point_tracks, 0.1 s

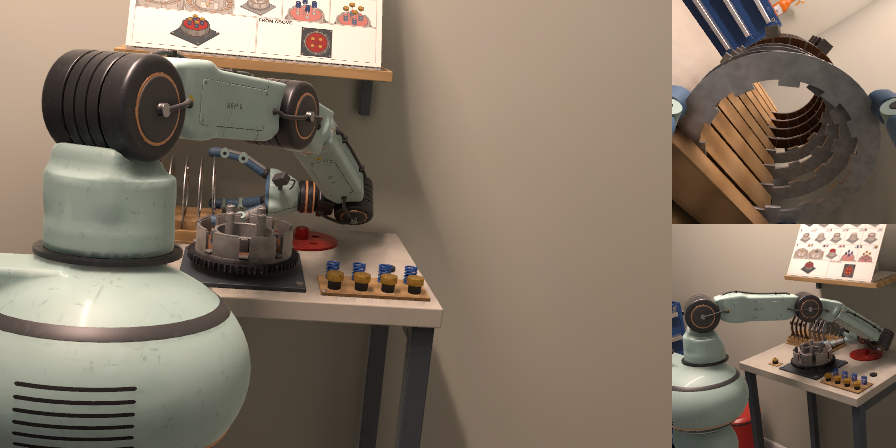R -217 -59 1629, -99 -6 -9, -2 -69 72, 131, tips 0 -76 148, 61 35 150, -64 38 149. Base. Camera 431, 9 -97 -24
0: (281.2, 194.3, 1.640)
1: (211.6, 219.3, 1.575)
2: (217.6, 163.5, 1.684)
3: (0.000, -0.076, 0.148)
4: (0.061, 0.035, 0.150)
5: (-0.064, 0.038, 0.149)
base: (0.000, 0.000, 0.000)

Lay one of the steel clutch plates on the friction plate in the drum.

0: (281.6, 185.2, 1.635)
1: (212.2, 207.0, 1.575)
2: (217.6, 157.1, 1.674)
3: (0.000, -0.061, 0.151)
4: (0.043, 0.025, 0.152)
5: (-0.043, 0.024, 0.153)
